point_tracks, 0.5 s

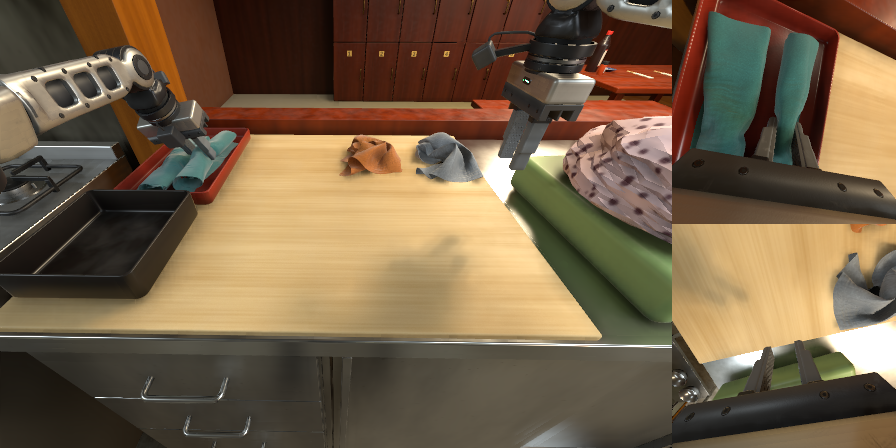R 275 -106 440, 0 77 64, 3 -64 77, 30. L -291 -154 626, 18 40 90, 98 -12 -14, 20. Base. Head 0 40. Camera 316, 0 -77 -64
0: (549.4, 68.4, 0.363)
1: (519.6, 162.4, 0.421)
2: (505.1, 147.8, 0.459)
10: (164.3, 112.6, 0.519)
11: (211.7, 152.0, 0.624)
12: (195.2, 154.9, 0.629)
base: (0.000, 0.000, 0.000)
head: (-0.001, 0.697)

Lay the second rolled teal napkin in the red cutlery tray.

0: (549.4, 68.9, 0.364)
1: (519.7, 162.7, 0.421)
2: (505.2, 148.1, 0.460)
10: (169.9, 115.6, 0.522)
11: (210.7, 155.7, 0.630)
12: (196.0, 156.6, 0.632)
